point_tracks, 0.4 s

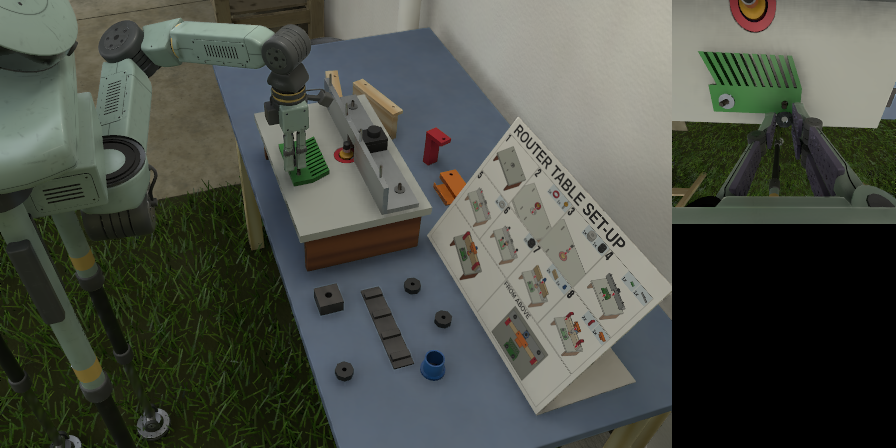R -89 -137 1329, 0 70 71, 33 67 -66, 20. Base. Camera 1030, 1 -70 -71
0: (288.8, 107.3, 1.243)
1: (288.8, 150.1, 1.342)
2: (294.5, 162.0, 1.315)
base: (0.000, 0.000, 0.000)

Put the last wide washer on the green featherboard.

0: (293.4, 108.1, 1.249)
1: (293.4, 151.4, 1.346)
2: (298.5, 161.9, 1.322)
